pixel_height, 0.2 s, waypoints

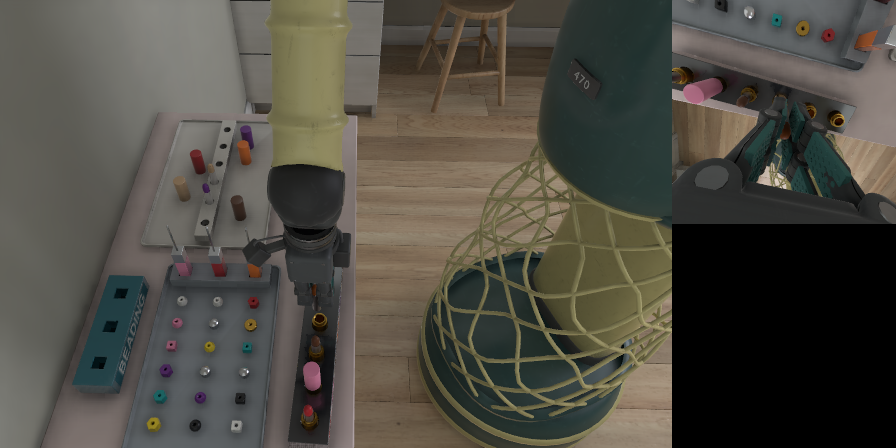R -32 670 392, 1 100 1, 8 -1 100, 7. Camera 796, 0 79 61, 100 0 0

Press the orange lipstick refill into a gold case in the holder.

R317298113500499500493
